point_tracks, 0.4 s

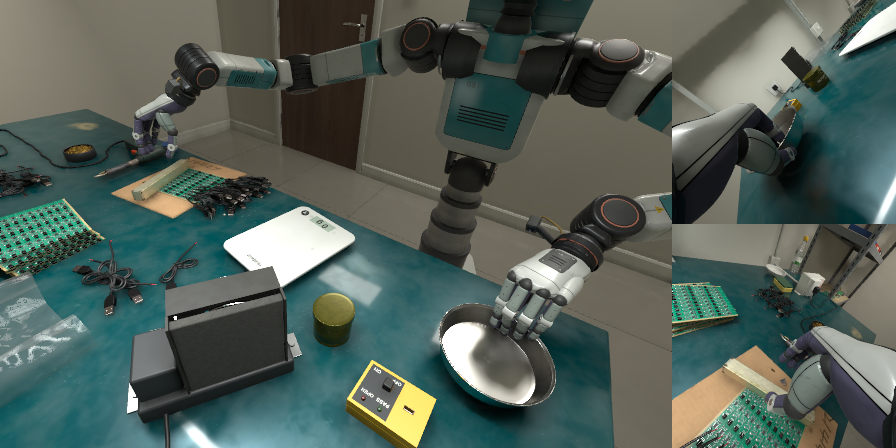R -428 -174 780, -10 93 36, -99 -13 6, 48, tips 15 16 122, 21 79 123, 4 79 123, -12 79 120, -28 81 107. L 252 149 496, -38 89 26, 76 13 64, 0, tips 20 -45 121, 21 -58 122, 5 -51 123, -12 -50 118, -27 -52 106. Camera 428, 7 -82 -57
0: (150.0, 96.1, 0.737)
1: (168.9, 151.5, 0.778)
2: (141.6, 148.2, 0.782)
3: (0.015, 0.016, 0.122)
4: (0.021, 0.079, 0.123)
5: (0.004, 0.079, 0.123)
6: (-0.012, 0.079, 0.120)
7: (-0.028, 0.081, 0.107)
10: (544.8, 253.1, 0.464)
11: (504.3, 321.1, 0.502)
12: (498.6, 321.9, 0.489)
13: (0.020, -0.045, 0.121)
14: (0.021, -0.058, 0.122)
15: (0.005, -0.051, 0.123)
16: (-0.012, -0.050, 0.118)
17: (-0.027, -0.052, 0.106)

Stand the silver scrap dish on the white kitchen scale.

0: (150.6, 95.9, 0.739)
1: (169.5, 151.1, 0.780)
2: (142.2, 147.9, 0.784)
10: (521.6, 204.5, 0.457)
11: (482.2, 277.4, 0.494)
12: (475.8, 276.9, 0.482)
13: (0.021, -0.083, 0.092)
14: (0.020, -0.036, 0.113)
15: (0.005, -0.037, 0.115)
16: (-0.012, -0.046, 0.117)
17: (-0.027, -0.056, 0.107)
